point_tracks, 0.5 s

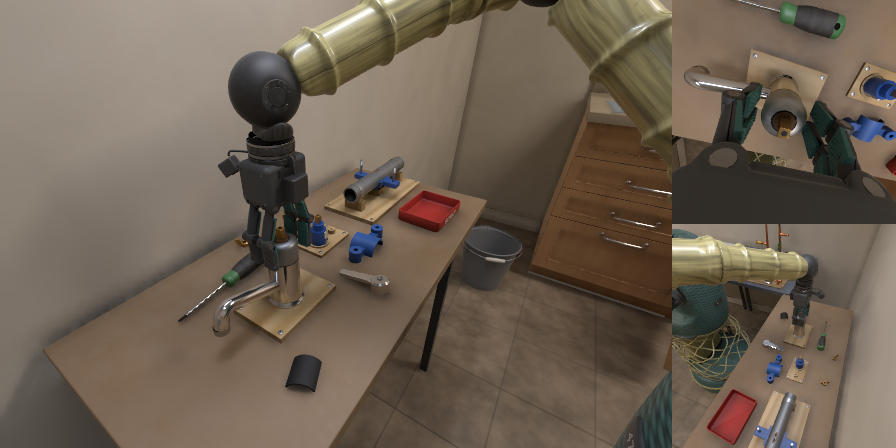R -87 33 517, 0 85 53, 57 -43 70, 65. Camera 1199, 0 -86 -52
0: (273.4, 174.2, 0.454)
1: (261.4, 257.3, 0.487)
2: (297.9, 231.9, 0.547)

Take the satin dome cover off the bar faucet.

0: (273.6, 174.7, 0.453)
1: (270.9, 251.2, 0.501)
2: (290.2, 237.8, 0.532)
